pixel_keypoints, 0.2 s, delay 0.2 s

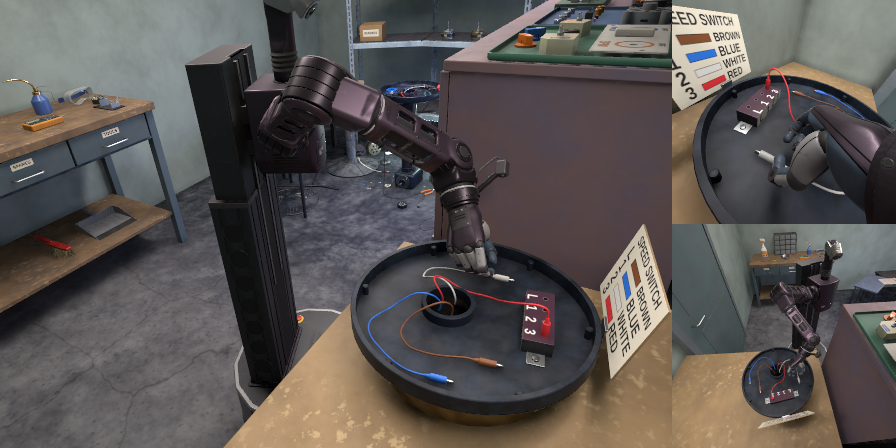R 260 77 766, 51 82 26, -38 49 -79, 10, tips 14 23 90, 14 56 91, 6 36 63, -8 34 56, -18 33 50. Base. Camera 575, -7 -86 -51

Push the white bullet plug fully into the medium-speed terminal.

R624482504658562506656579501t500500500i500500500m500500500r500500500l500500499 B500500500
